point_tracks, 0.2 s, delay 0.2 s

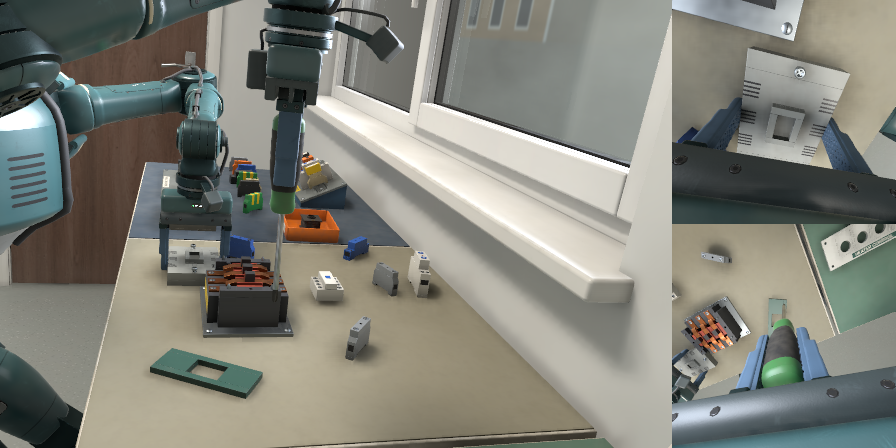R -50 -55 602, -12 95 30, 2 30 -95, 29. L -239 64 999, -12 95 30, -96 -3 -27, 84. Base. Camera 402, 12 -95 -29
0: (297.2, 45.9, 0.566)
1: (286.7, 163.5, 0.625)
2: (283.6, 173.9, 0.579)
10: (196.3, 192.5, 0.963)
11: (160.9, 260.6, 0.985)
12: (224.2, 261.7, 1.013)
base: (0.000, 0.000, 0.000)

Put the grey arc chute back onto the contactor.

0: (297.0, 45.4, 0.566)
1: (285.7, 166.0, 0.611)
2: (284.4, 170.3, 0.592)
10: (198.6, 153.6, 0.944)
11: (165.8, 224.1, 0.968)
12: (224.0, 225.9, 0.993)
